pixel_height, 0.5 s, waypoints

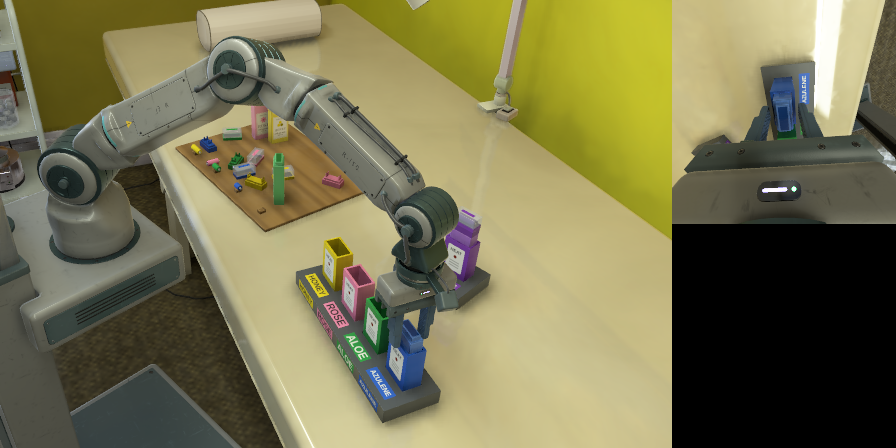R 148 759 756, 0 100 0, -91 0 -41, 40. Base. Camera 886, 3 59 81, 100 -4 0

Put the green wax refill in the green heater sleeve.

R400297172500501500500 B500500500
